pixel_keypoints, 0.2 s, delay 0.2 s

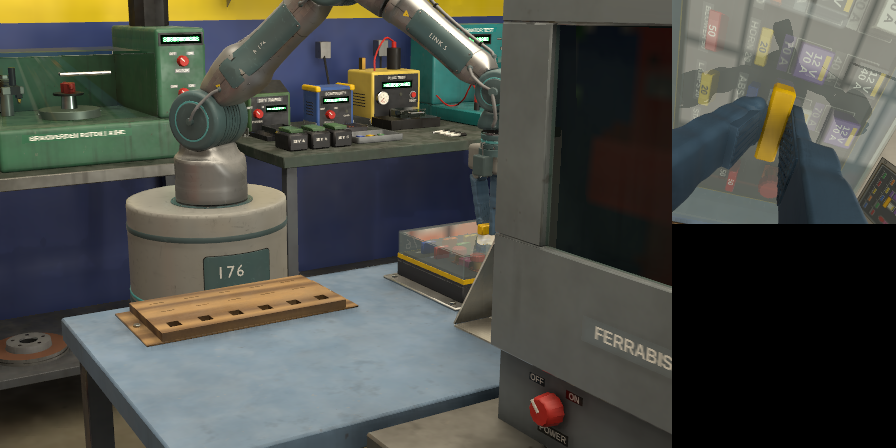R 290 6 1664, 0 97 23, 49 20 -85, 15. Base. Camera 499, 0 -97 -24

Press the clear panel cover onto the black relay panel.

R661406500649500504666507496 B500500500
